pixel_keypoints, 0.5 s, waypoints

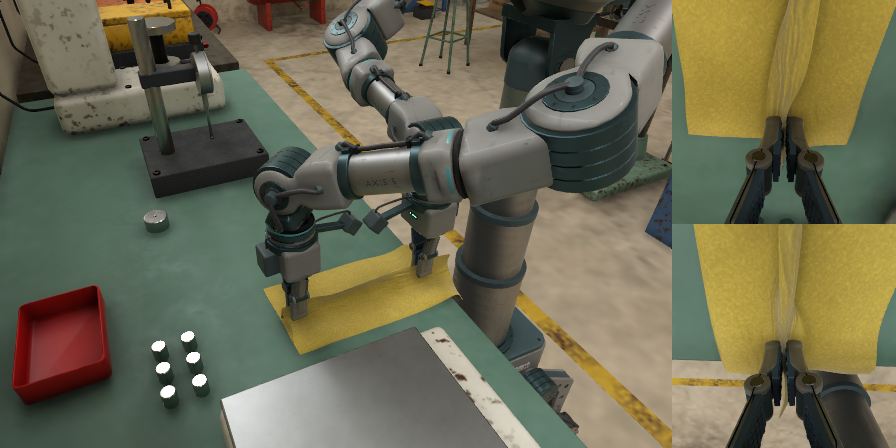R 139 68 796, 2 81 59, -48 -51 71, 2. L -58 123 725, 0 80 60, 48 52 -70, 3. Base. Camera 560, -1 -80 -60

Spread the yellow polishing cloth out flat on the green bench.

R587473517583567518577559514 L452532517459630518455618514 B500500500
